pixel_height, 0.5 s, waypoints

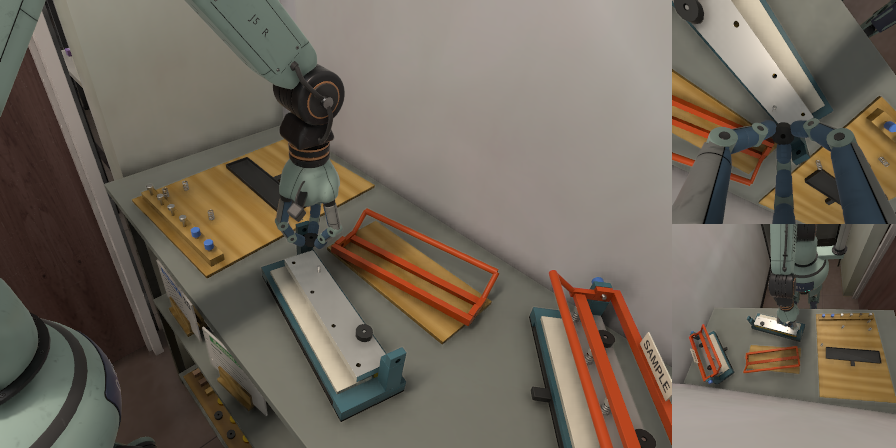R -30 492 575, 0 100 -1, -78 1 63, 19, tips 0 -19 146, 15 9 146, -15 9 146. Base. Camera 614, 2 63 78, 100 -3 0

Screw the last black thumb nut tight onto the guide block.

R319242117500495499485t500512494i487491492m515492492 B500500500
